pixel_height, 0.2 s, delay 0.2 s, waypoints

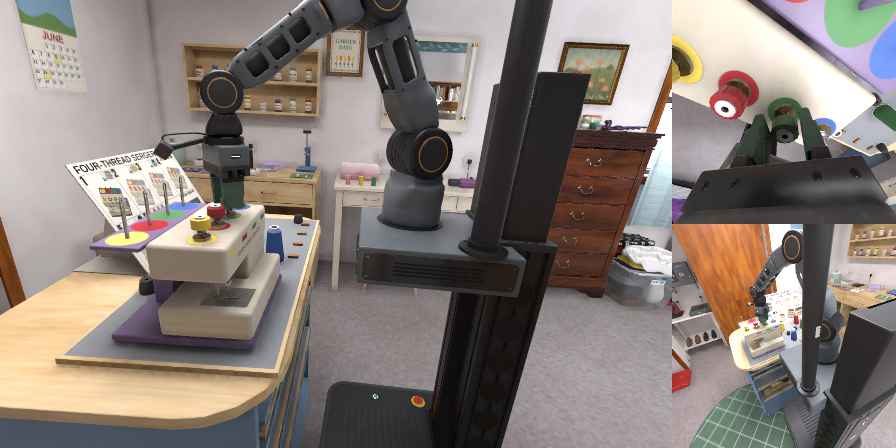R -200 169 601, 0 100 0, -63 0 77, 37. Base. Camera 406, 2 33 94, 100 -5 0

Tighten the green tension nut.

R227198237500396500500 B500500500
